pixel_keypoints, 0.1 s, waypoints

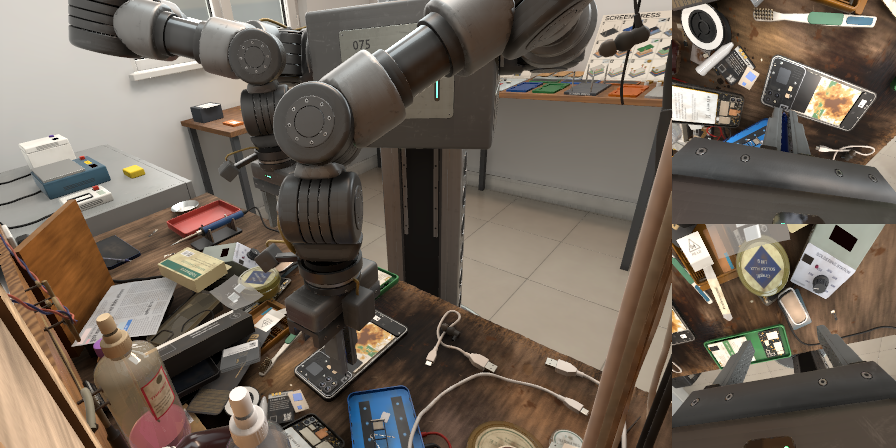R -82 5 723, 11 88 47, -68 -27 68, 88. L 9 167 500, 11 88 46, 64 -42 65, 8. Base. Camera 425, -11 -88 -47

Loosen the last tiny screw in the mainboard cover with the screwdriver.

R442409499473516500437491499 L496583500513693491499705511 B500500500
